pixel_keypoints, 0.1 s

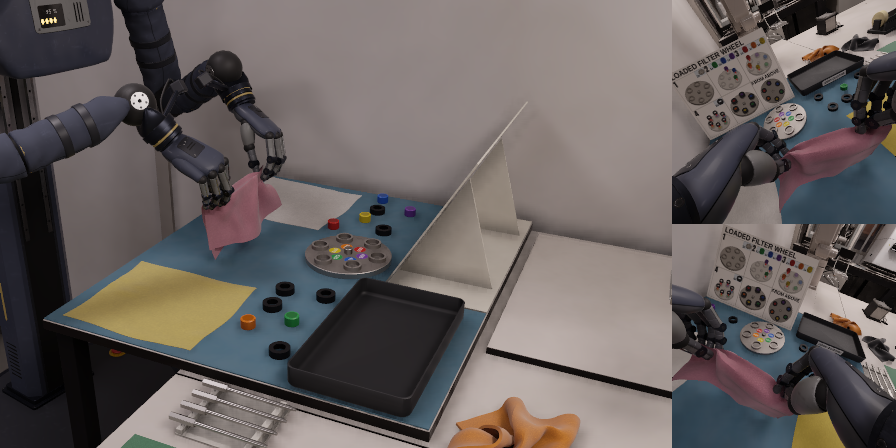R -219 -54 1405, 13 73 67, 91 18 -38, 0, tips 13 52 119, 22 47 123, 3 57 125, -13 48 122, -28 50 109. L -162 -104 1520, -12 98 18, -91 -19 37, 0, tips 16 -52 122, 21 -70 125, 4 -66 125, -12 -65 122, -28 -67 109. Base. Camera 670, 2 -91 -41

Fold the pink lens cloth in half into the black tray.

R365370487377447488386450488t506519488i497487492m501489495r500500500l500500500 L426324490417414488422416489t500497498i500501500m500502499r500500500l500500500
